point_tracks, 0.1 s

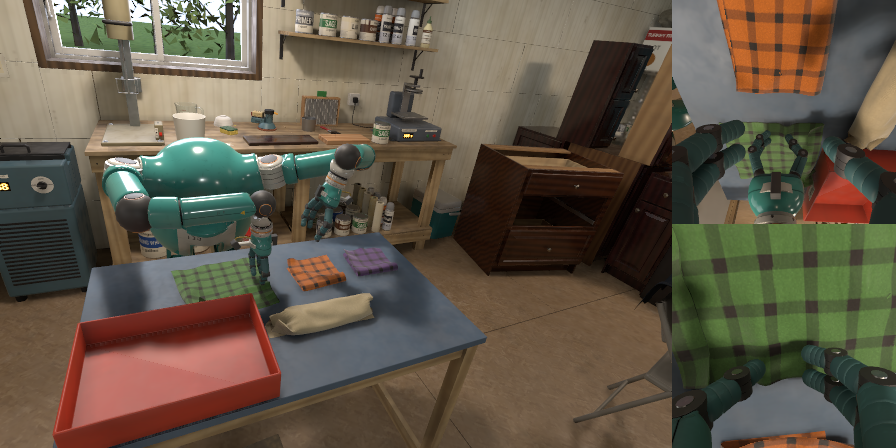R -225 151 1092, -13 87 48, -45 -48 76, 31, tips 0 -25 145, 12 23 147, -12 24 146. L -68 16 1086, -43 86 27, 42 45 -78, 67, tips 0 43 145, 12 -42 146, -12 -42 146. Base. Camera 689, 11 -88 -46
0: (260.2, 239.6, 1.035)
1: (261.5, 279.2, 1.073)
2: (256.5, 269.1, 1.111)
3: (0.000, -0.025, 0.145)
4: (0.012, 0.023, 0.147)
5: (-0.012, 0.024, 0.146)
10: (329.2, 192.3, 1.054)
11: (317.5, 235.4, 1.052)
12: (306.5, 221.6, 1.121)
13: (0.000, 0.043, 0.145)
14: (0.012, -0.042, 0.146)
15: (-0.012, -0.042, 0.146)
base: (0.000, 0.000, 0.000)

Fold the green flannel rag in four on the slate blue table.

0: (260.3, 242.5, 1.038)
1: (261.6, 281.9, 1.076)
2: (256.6, 271.7, 1.115)
3: (0.000, -0.025, 0.146)
5: (-0.012, 0.024, 0.147)
10: (329.2, 192.3, 1.054)
11: (317.5, 235.5, 1.052)
12: (306.5, 221.6, 1.121)
15: (-0.012, -0.042, 0.147)
